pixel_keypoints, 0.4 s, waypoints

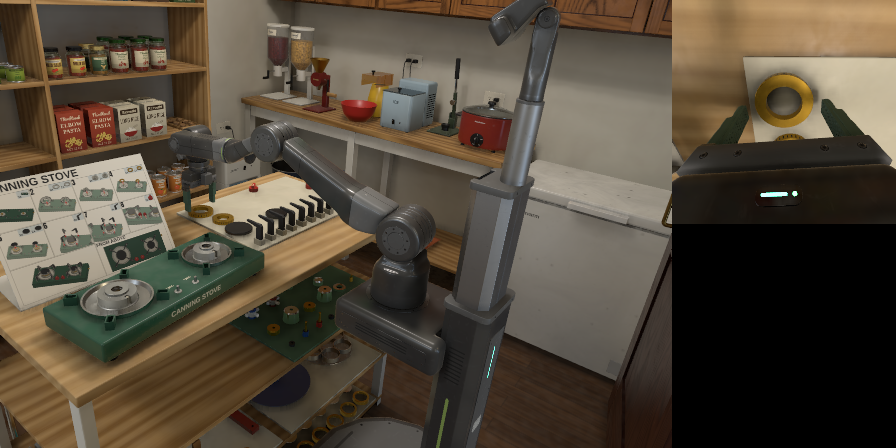R -454 -70 1722, -6 91 42, 54 -32 78, 98. Base. Camera 732, 7 -91 -42

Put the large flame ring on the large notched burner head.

R363427506351484506377469505 B500500500
